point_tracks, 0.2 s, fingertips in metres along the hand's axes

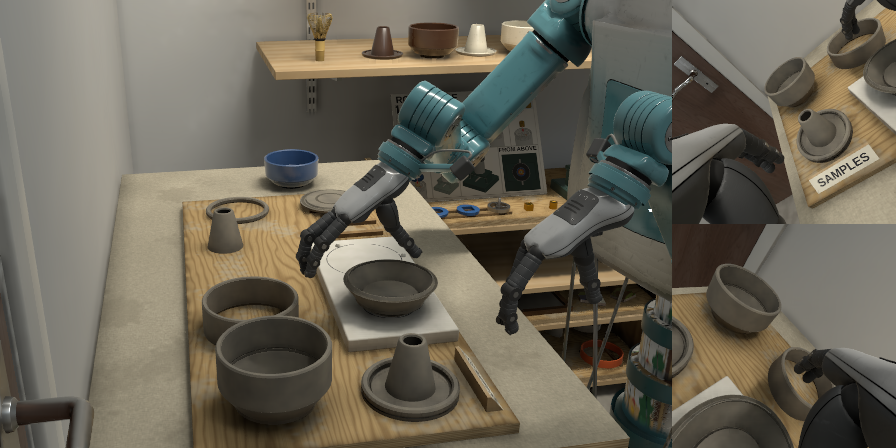R 36 57 1042, 1 93 36, -93 14 -34, 96, tips 16 -31 112, 22 124 112, 4 125 113. L 240 91 864, 3 91 41, 92 -19 34, 96, tips 15 12 123, 21 -106 124, 4 -106 125. Camera 555, 1 -92 -39
0: (362.2, 180.2, 0.999)
1: (400.6, 258.5, 1.062)
2: (321.5, 272.4, 1.022)
3 thumb: (0.016, -0.031, 0.112)
4 index: (0.022, 0.124, 0.112)
5 middle: (0.004, 0.125, 0.113)
10: (559.5, 205.0, 0.815)
11: (592.4, 293.2, 0.884)
12: (506.4, 316.3, 0.844)
13 thumb: (0.015, 0.012, 0.123)
14 index: (0.021, -0.106, 0.124)
15 middle: (0.004, -0.106, 0.125)

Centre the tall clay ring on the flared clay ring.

0: (320.8, 176.1, 0.988)
1: (361.9, 255.6, 1.051)
2: (279.9, 268.6, 1.013)
3 thumb: (0.016, -0.033, 0.110)
4 index: (0.022, 0.127, 0.110)
5 middle: (0.004, 0.127, 0.111)
10: (559.3, 205.0, 0.815)
11: (592.2, 293.1, 0.883)
12: (506.2, 316.3, 0.844)
